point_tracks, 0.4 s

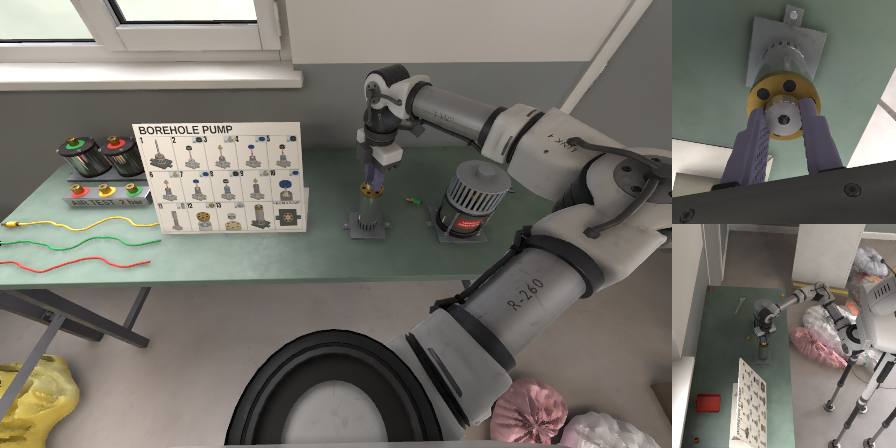R 92 -104 629, 0 63 77, 45 69 -57, 25. Base. Camera 597, 0 -63 -77
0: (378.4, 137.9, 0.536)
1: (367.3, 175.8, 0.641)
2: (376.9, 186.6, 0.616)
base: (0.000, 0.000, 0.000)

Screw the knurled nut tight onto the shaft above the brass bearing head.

0: (378.3, 137.9, 0.536)
1: (373.1, 178.3, 0.635)
2: (370.7, 183.3, 0.624)
